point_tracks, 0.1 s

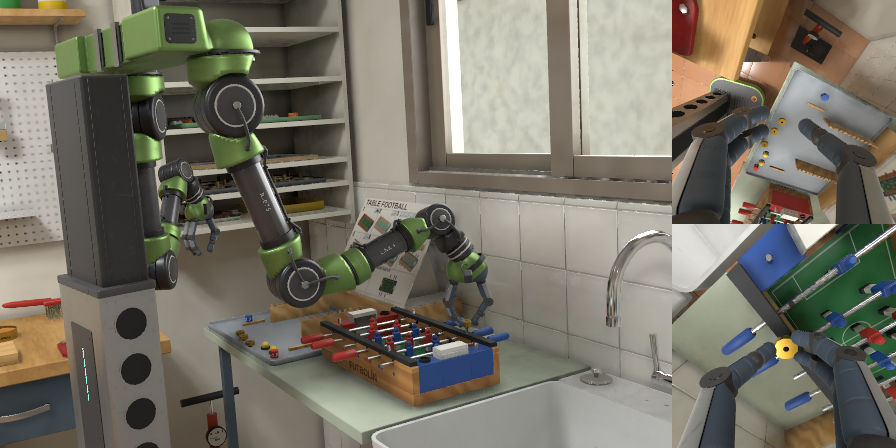R 296 214 1695, 4 99 14, -100 3 5, 17, tips 0 -17 145, 12 16 147, -12 17 146. L -386 71 2187, 7 99 13, 65 -15 74, 32, tips 0 25 145, 12 -24 147, -12 -24 147. Base. Camera 589, -7 -99 -13
0: (466.0, 265.5, 1.678)
1: (474.8, 317.6, 1.694)
2: (458.4, 318.0, 1.696)
3: (0.000, -0.017, 0.145)
4: (0.012, 0.016, 0.147)
5: (-0.012, 0.017, 0.146)
10: (198.2, 206.6, 2.171)
11: (209.0, 246.0, 2.206)
12: (195.1, 249.1, 2.168)
13: (0.000, 0.025, 0.145)
14: (0.012, -0.024, 0.147)
15: (-0.012, -0.024, 0.147)
base: (0.000, 0.000, 0.000)

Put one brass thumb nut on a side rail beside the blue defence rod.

0: (466.1, 267.1, 1.678)
1: (471.5, 319.3, 1.695)
2: (461.9, 319.5, 1.696)
3: (0.000, -0.010, 0.143)
4: (0.012, 0.010, 0.145)
5: (-0.012, 0.012, 0.144)
10: (198.2, 206.6, 2.171)
11: (208.9, 246.1, 2.206)
12: (195.1, 249.0, 2.168)
